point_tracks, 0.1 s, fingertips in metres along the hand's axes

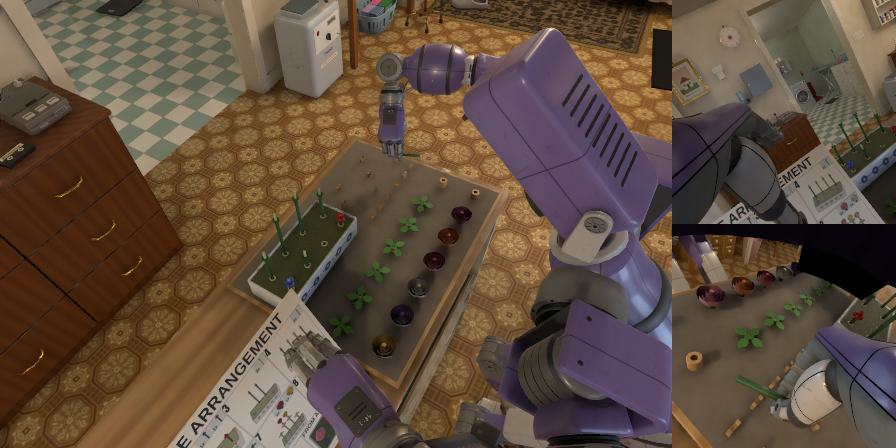R 170 -188 1178, 23 55 80, -25 83 -50, 0, tips 15 38 124, 16 56 126, 7 44 70, -10 41 62. L 2 194 557, -17 22 96, 63 77 -6, 96, tips 15 12 123, 21 -106 124, 4 -106 125, -13 -107 122. Base. Camera 909, -7 -62 -78
0: (393.0, 119.3, 1.082)
1: (399.2, 149.8, 1.183)
2: (397.9, 155.4, 1.173)
3 thumb: (0.015, 0.038, 0.124)
4 index: (0.016, 0.056, 0.126)
5 middle: (0.007, 0.044, 0.070)
6 ring: (-0.010, 0.041, 0.062)
10: (358.1, 390.3, 0.441)
11: (365.9, 413.2, 0.553)
12: (308.1, 340.2, 0.560)
13 thumb: (0.015, 0.012, 0.123)
14 index: (0.021, -0.106, 0.124)
15 middle: (0.004, -0.106, 0.125)
16 ring: (-0.013, -0.107, 0.122)
base: (0.000, 0.000, 0.000)

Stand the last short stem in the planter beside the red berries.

0: (397.4, 120.5, 1.043)
1: (395.6, 151.8, 1.148)
2: (394.0, 157.5, 1.138)
3 thumb: (0.016, 0.043, 0.123)
4 index: (0.017, 0.050, 0.124)
5 middle: (0.007, 0.043, 0.071)
10: (357.9, 390.3, 0.442)
11: (365.7, 413.3, 0.553)
12: (307.9, 340.4, 0.560)
